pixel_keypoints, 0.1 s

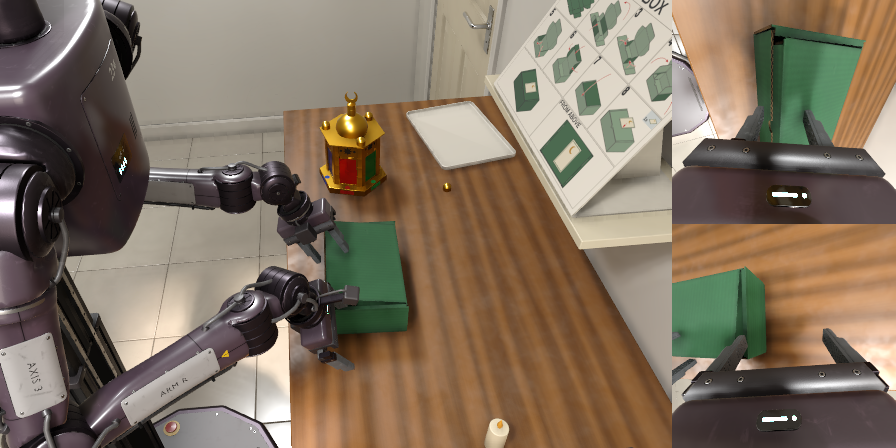R 13 198 1026, 46 46 76, 9 83 -56, 110. L -12 58 1195, 49 65 58, 87 -36 -34, 57. Base. Camera 1796, -4 -74 -67

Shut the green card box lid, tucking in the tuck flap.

R474627495503612496510713495 L464490507506540510477555507 B500500500
